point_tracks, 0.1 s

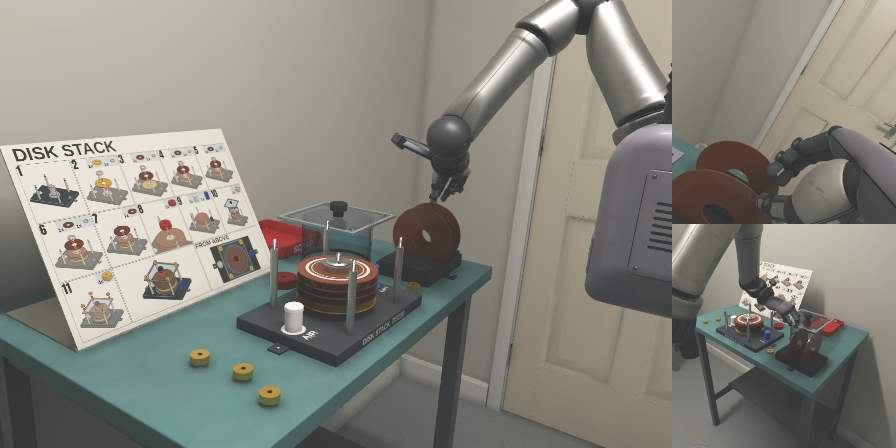R 196 -52 1049, -20 74 64, 63 -40 66, 16, tips 12 25 105, 20 53 105, 6 53 105, -8 34 55. Base. Camera 388, 5 -96 -27
0: (458.4, 143.9, 0.972)
1: (432.2, 199.5, 1.037)
2: (441.6, 192.6, 1.061)
3: (0.012, 0.025, 0.105)
4: (0.020, 0.053, 0.105)
5: (0.006, 0.053, 0.105)
6: (-0.008, 0.034, 0.055)
base: (0.000, 0.000, 0.000)

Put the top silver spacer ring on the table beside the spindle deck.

0: (458.3, 142.0, 0.970)
1: (431.8, 197.8, 1.035)
2: (441.6, 190.7, 1.059)
3: (0.012, 0.024, 0.105)
4: (0.020, 0.055, 0.105)
5: (0.005, 0.055, 0.105)
